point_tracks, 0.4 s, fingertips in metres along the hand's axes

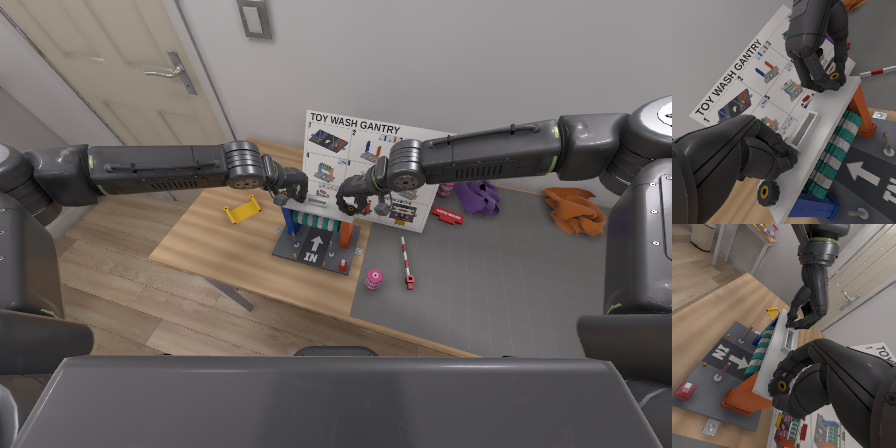R 38 -37 569, 0 55 83, -87 -40 27, 17, tips 7 25 103, 21 52 105, 5 55 105, -8 36 47, -18 35 43. L -97 -66 591, 0 54 84, -63 65 -42, 0, tips 12 -39 103, 20 -39 104, 5 -42 104, -8 -36 47, -18 -35 43. Base. Head 0 56. Camera 623, 0 -56 -83
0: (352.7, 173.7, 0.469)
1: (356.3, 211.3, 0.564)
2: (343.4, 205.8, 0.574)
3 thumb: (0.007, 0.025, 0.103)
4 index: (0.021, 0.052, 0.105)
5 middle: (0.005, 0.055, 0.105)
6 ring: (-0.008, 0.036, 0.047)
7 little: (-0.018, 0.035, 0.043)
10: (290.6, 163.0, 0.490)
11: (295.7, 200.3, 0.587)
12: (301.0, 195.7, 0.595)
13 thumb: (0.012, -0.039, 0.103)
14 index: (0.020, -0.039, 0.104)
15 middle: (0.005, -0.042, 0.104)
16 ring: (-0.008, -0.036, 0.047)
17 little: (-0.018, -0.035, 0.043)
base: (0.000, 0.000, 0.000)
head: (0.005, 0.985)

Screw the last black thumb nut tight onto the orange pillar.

0: (352.5, 173.2, 0.471)
1: (353.2, 209.8, 0.568)
2: (345.7, 206.5, 0.574)
3 thumb: (0.024, 0.055, 0.088)
4 index: (0.017, 0.037, 0.099)
5 middle: (0.004, 0.038, 0.097)
7 little: (-0.018, 0.034, 0.043)
10: (291.1, 168.3, 0.506)
11: (295.5, 204.1, 0.601)
12: (300.6, 199.6, 0.610)
13 thumb: (0.014, -0.048, 0.100)
14 index: (0.019, -0.038, 0.103)
15 middle: (0.005, -0.037, 0.103)
16 ring: (-0.008, -0.036, 0.046)
17 little: (-0.018, -0.034, 0.043)
